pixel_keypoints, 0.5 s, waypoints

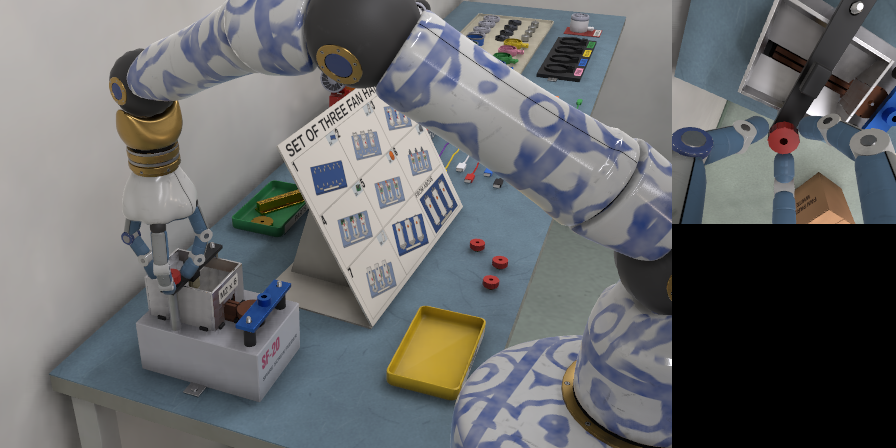R -209 62 1015, 1 87 50, 90 20 -37, 29, tips 0 -23 146, 19 11 147, -19 11 147. Base. Camera 714, 0 -87 -49

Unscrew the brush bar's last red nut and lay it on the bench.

R323445500325568496343574505t500511497i487492495m513492495 B500500500
